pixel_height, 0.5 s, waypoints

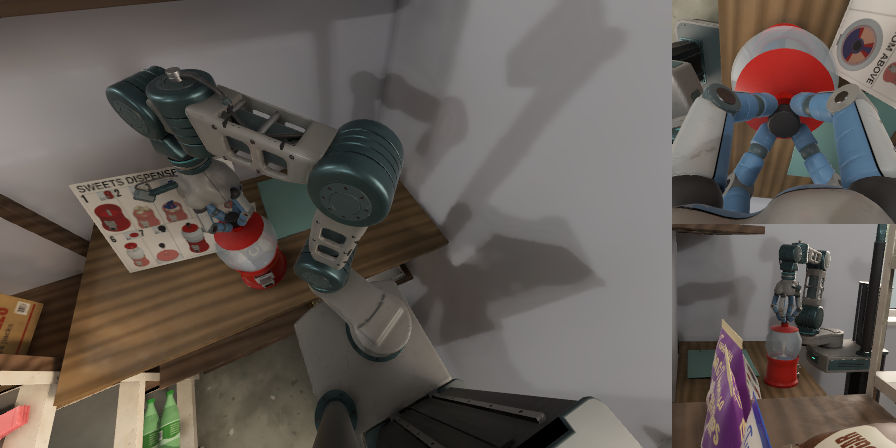R -241 420 301, 1 100 0, 22 0 97, 25, tips 0 -22 157, 22 0 158, 0 23 157, -22 0 158. Base. Camera 706, 0 83 56, 100 0 0

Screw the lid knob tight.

R231216287500556500485t500514493i476501487m500477488r524501487 B500500500
